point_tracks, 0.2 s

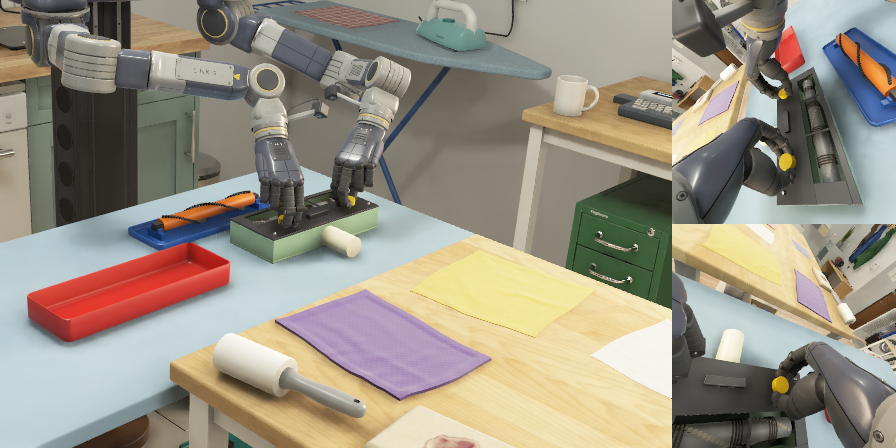R -89 -11 1843, -8 92 38, 36 39 -85, 19, tips 15 30 124, 24 64 125, 6 63 125, -9 41 61, -21 40 55. L 23 -49 1951, -6 92 39, 43 -33 84, 19, tips 14 -30 124, 24 -63 125, 6 -64 125, -9 -40 61, -21 -40 55. Base. Camera 768, 7 -92 -38
0: (288.4, 152.4, 1.797)
1: (280.8, 212.6, 1.859)
2: (287.8, 220.9, 1.826)
3: (0.015, 0.030, 0.124)
4: (0.024, 0.064, 0.125)
5: (0.006, 0.063, 0.125)
6: (-0.009, 0.041, 0.061)
7: (-0.021, 0.040, 0.055)
10: (351.4, 135.7, 1.905)
11: (351.5, 193.6, 1.968)
12: (342.8, 200.0, 1.935)
13: (0.014, -0.030, 0.124)
14: (0.024, -0.063, 0.125)
15: (0.006, -0.064, 0.125)
16: (-0.009, -0.040, 0.061)
17: (-0.021, -0.040, 0.055)
base: (0.000, 0.000, 0.000)

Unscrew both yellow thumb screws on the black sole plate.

0: (287.7, 152.3, 1.796)
1: (279.5, 214.5, 1.850)
2: (288.6, 218.8, 1.835)
3: (0.016, 0.044, 0.120)
4: (0.023, 0.057, 0.123)
5: (0.006, 0.057, 0.123)
6: (-0.010, 0.041, 0.058)
7: (-0.021, 0.040, 0.053)
10: (352.1, 136.0, 1.905)
11: (347.3, 194.8, 1.962)
12: (347.1, 199.4, 1.941)
13: (0.016, -0.043, 0.120)
14: (0.023, -0.056, 0.123)
15: (0.006, -0.056, 0.123)
16: (-0.010, -0.040, 0.059)
17: (-0.021, -0.041, 0.054)
